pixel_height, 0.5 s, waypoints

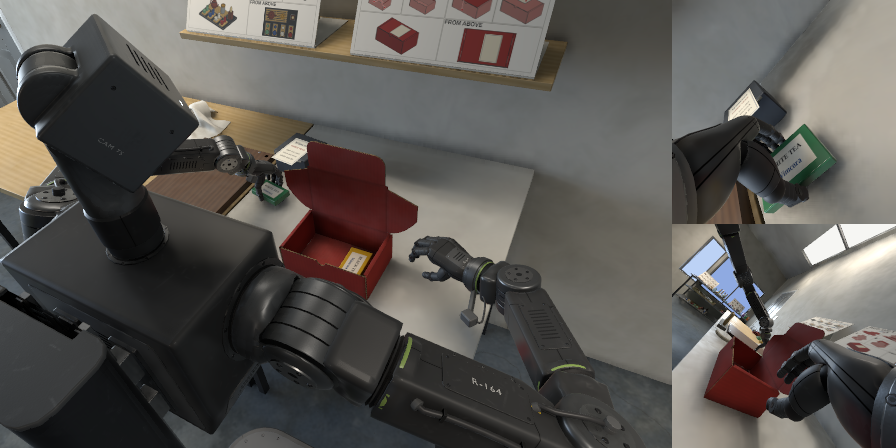R 113 682 589, -43 77 47, -52 -64 57, 27, tips 13 19 105, 17 59 106, 3 59 105, -10 60 102, -23 62 92. L -245 785 982, 0 100 1, -65 1 -76, 53, tips 13 -5 105, 17 -71 106, 3 -71 105, -11 -71 102, -23 -68 92. Base. Camera 817, -5 69 73, 100 8 0

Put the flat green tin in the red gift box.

R420265136500500500499t500500500m500500500 L268184051500500500486t499478497i500512499m500505500r500503500l500500500 B500500500
